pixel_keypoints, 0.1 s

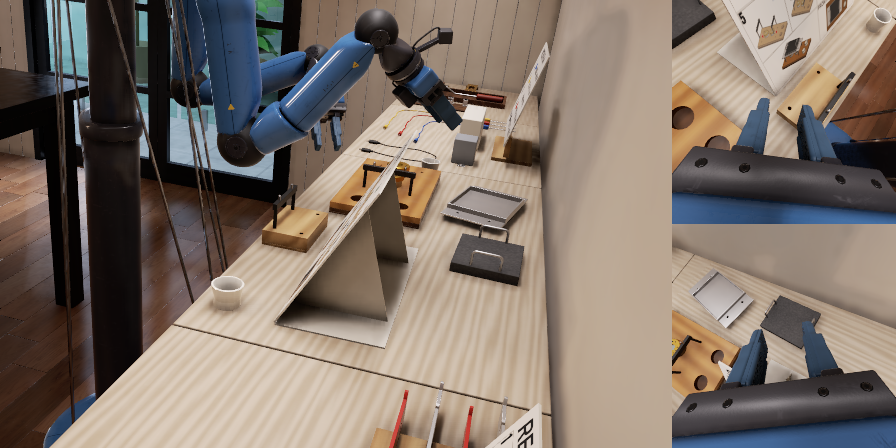R 209 -202 1271, 63 58 52, 34 40 -85, 42. L -19 -182 1523, 12 93 -35, -96 2 -27, 34. Base. Camera 603, 10 -92 -38

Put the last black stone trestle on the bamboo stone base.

R573274500 L478317480460384483484387473 B500500500
